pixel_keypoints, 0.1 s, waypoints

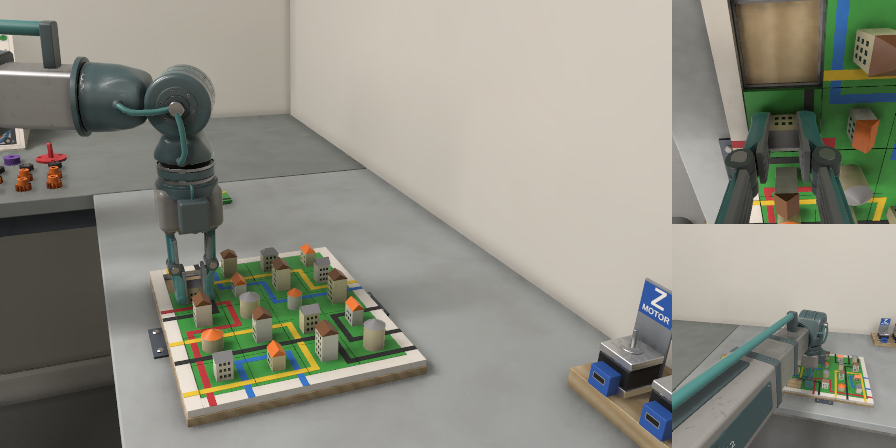R -172 77 775, -2 93 38, 93 -12 34, 18. Base. Camera 404, 2 -93 -38

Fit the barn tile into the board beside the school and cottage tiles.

R352455501334599496381589504 B500500500
